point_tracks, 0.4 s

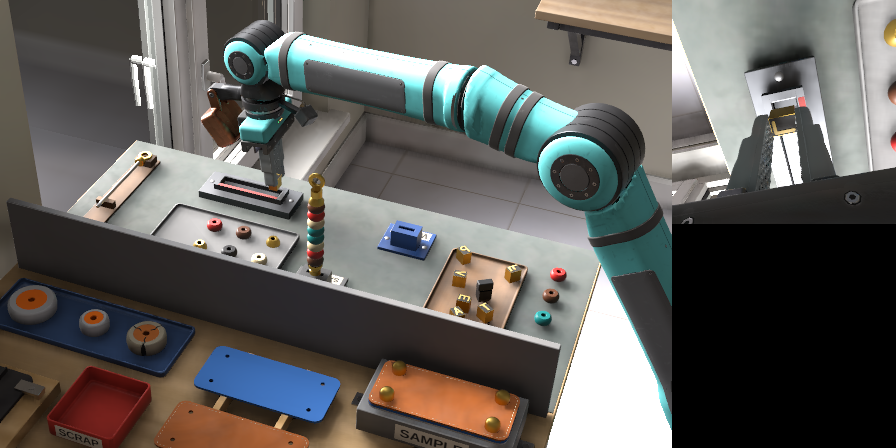R -103 -83 1870, 9 82 57, -35 56 -75, 19. Base. Camera 1127, 3 -80 -60
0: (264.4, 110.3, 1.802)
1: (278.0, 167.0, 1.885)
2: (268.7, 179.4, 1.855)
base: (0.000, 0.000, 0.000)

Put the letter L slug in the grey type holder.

0: (264.9, 115.7, 1.807)
1: (277.6, 173.2, 1.887)
2: (270.1, 183.3, 1.863)
